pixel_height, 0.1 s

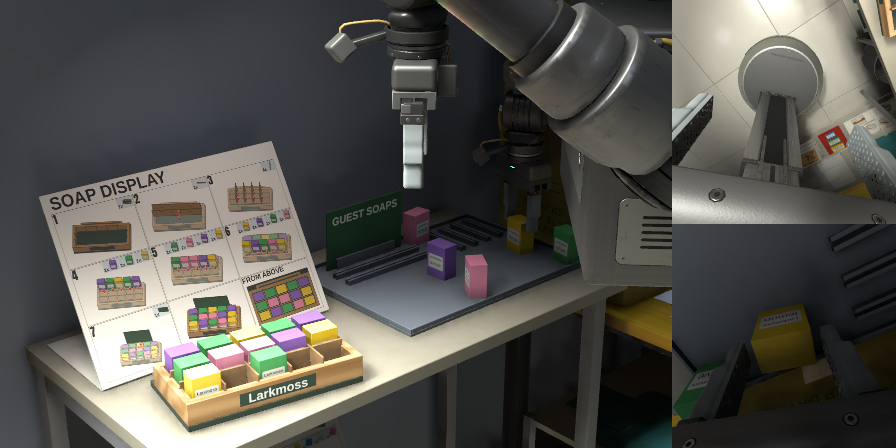R 328 753 1937, 0 100 1, -45 -1 90, 58. L 82 393 1201, 0 100 0, 11 0 99, 110. Base. Camera 821, -1 36 93, 100 2 0

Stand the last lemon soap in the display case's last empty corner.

R520218068500500500495 L415159428 B500500500
